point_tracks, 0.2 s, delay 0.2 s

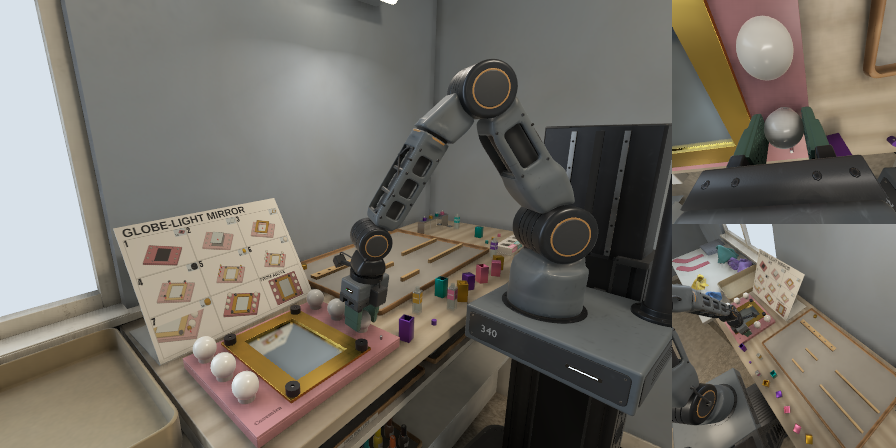R 55 206 776, -8 93 35, 72 -19 67, 42. Base. Camera 450, -3 -97 -25
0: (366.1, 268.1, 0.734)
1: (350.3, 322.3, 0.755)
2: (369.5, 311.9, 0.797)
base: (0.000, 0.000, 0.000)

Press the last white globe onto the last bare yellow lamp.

0: (365.4, 271.7, 0.736)
1: (351.9, 324.9, 0.761)
2: (367.9, 315.8, 0.796)
